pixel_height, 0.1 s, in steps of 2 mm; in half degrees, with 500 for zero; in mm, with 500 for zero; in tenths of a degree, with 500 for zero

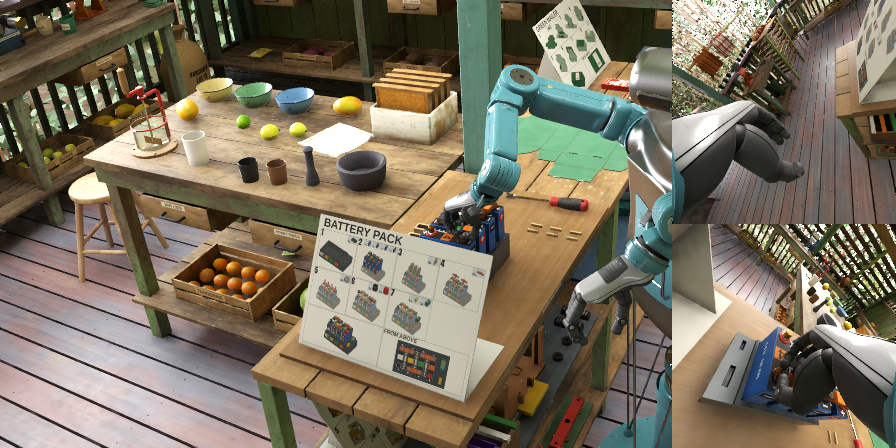R 165 1006 1561, -1 100 0, -64 0 77, 2, tips 14 34 106, 20 58 108, 7 45 63. L 312 841 996, 0 100 0, 99 0 13, 43, tips 15 -18 125, 21 -76 126, 5 -76 126. Base. Camera 2036, -6 51 86, 99 12 0

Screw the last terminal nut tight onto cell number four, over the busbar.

R461237515500502500498t504510495i501490495m500500500 L598329598500500500499t500500500i500500500 B500500500
